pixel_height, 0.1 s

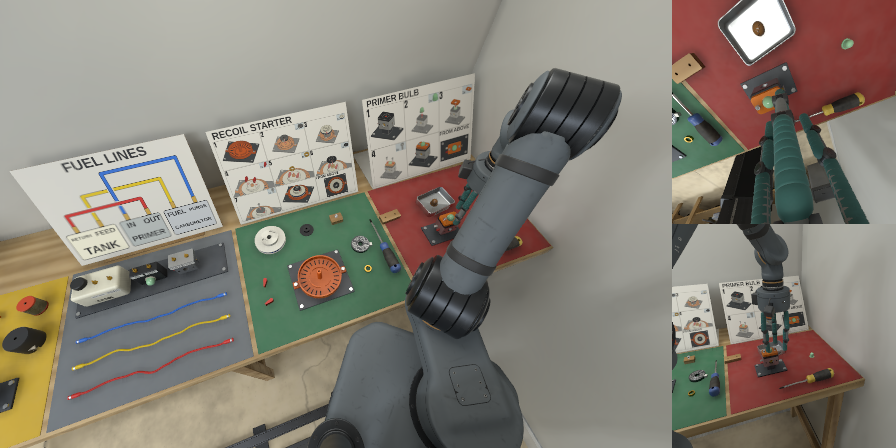R 373 655 453, 0 100 0, 78 0 63, 52. Camera 772, 0 84 54, 100 0 0

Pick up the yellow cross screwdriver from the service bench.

R478216116500532500500
